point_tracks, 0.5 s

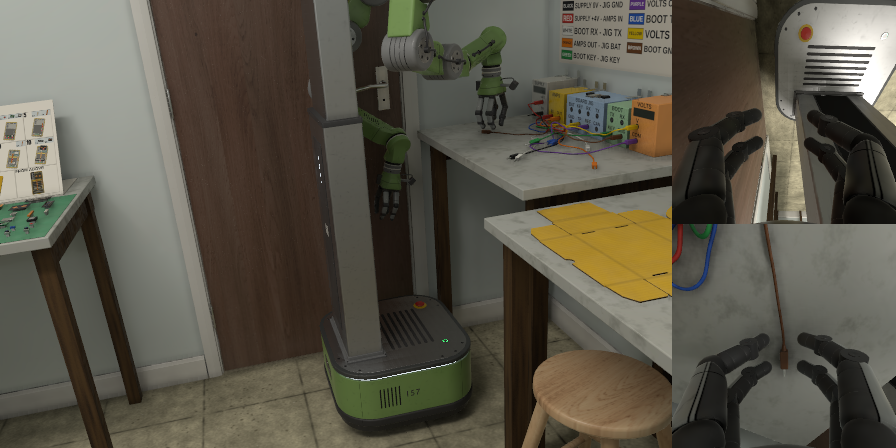R 503 -325 1923, 11 93 35, -69 32 -65, 30, tips 19 -23 146, 18 23 147, -18 23 147, -18 -23 146. L 168 -38 2077, -14 94 30, 19 33 -93, 50, tips 18 33 146, 18 -33 146, -18 -33 146, -18 33 146. Base. Camera 1305, -10 -93 -35
0: (490.6, 84.5, 1.882)
1: (495.1, 120.5, 1.940)
2: (487.0, 123.8, 1.907)
3: (0.019, -0.023, 0.146)
4: (0.018, 0.023, 0.147)
5: (-0.018, 0.023, 0.147)
6: (-0.018, -0.023, 0.146)
10: (389.2, 178.8, 2.041)
11: (386.1, 215.2, 2.045)
12: (380.8, 209.0, 2.110)
13: (0.018, 0.033, 0.146)
14: (0.018, -0.033, 0.146)
15: (-0.018, -0.033, 0.146)
16: (-0.018, 0.033, 0.146)
base: (0.000, 0.000, 0.000)

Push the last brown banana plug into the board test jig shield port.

0: (490.4, 89.5, 1.889)
1: (494.1, 125.7, 1.943)
2: (487.6, 128.3, 1.918)
3: (0.019, -0.018, 0.146)
4: (0.018, 0.018, 0.147)
5: (-0.018, 0.018, 0.147)
6: (-0.018, -0.018, 0.146)
14: (0.018, -0.033, 0.147)
15: (-0.018, -0.033, 0.147)
16: (-0.018, 0.033, 0.147)
